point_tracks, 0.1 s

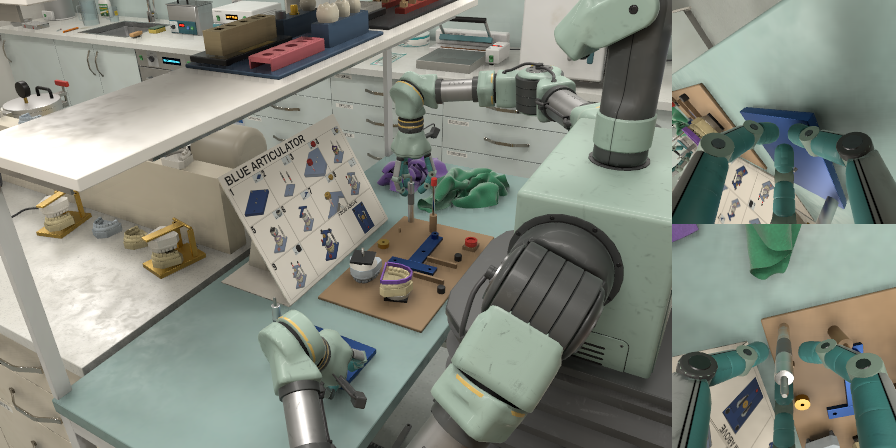R 184 -90 1511, 6 88 48, 24 45 -86, 32, tips 0 -24 146, 20 12 147, -21 12 147. L 12 248 1062, 31 34 89, -27 92 -26, 11, tips 0 13 146, 12 -7 146, -12 -6 147. Base. Camera 763, -6 -87 -48
0: (409.9, 140.1, 1.454)
1: (406.5, 182.0, 1.533)
2: (413.9, 190.5, 1.489)
3: (0.000, -0.024, 0.146)
4: (0.020, 0.012, 0.147)
5: (-0.021, 0.012, 0.147)
10: (318.5, 356.6, 0.956)
11: (339.5, 376.2, 1.058)
12: (344.3, 358.6, 1.066)
13: (0.000, 0.013, 0.146)
14: (0.012, -0.007, 0.146)
15: (-0.012, -0.006, 0.147)
base: (0.000, 0.000, 0.000)

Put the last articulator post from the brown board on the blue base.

0: (409.8, 140.1, 1.454)
1: (407.4, 183.2, 1.528)
2: (412.8, 189.4, 1.495)
3: (0.000, -0.019, 0.146)
4: (0.014, 0.009, 0.146)
5: (-0.015, 0.009, 0.146)
10: (319.2, 358.8, 0.959)
11: (339.7, 380.8, 1.060)
12: (345.9, 357.7, 1.070)
13: (0.000, 0.026, 0.151)
14: (0.012, -0.007, 0.147)
15: (-0.012, -0.007, 0.147)
